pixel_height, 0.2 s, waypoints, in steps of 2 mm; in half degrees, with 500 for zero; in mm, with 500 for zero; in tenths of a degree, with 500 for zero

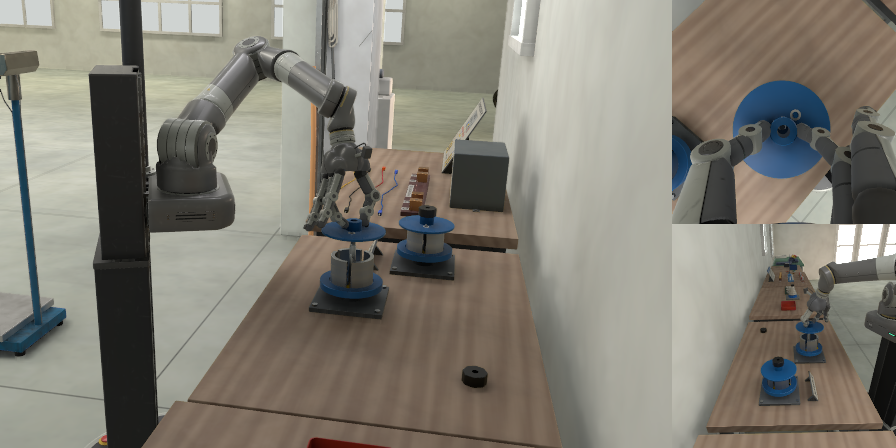R 58 481 1539, 17 91 -37, -87 -4 -49, 30, tips 0 -29 175, 30 102 174, 0 25 178, -30 102 174. Base. Camera 1508, 1 31 95, 100 -4 0

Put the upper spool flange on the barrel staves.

R352219511501499500485t500521493i500506496m500469488r500506496 B500500500
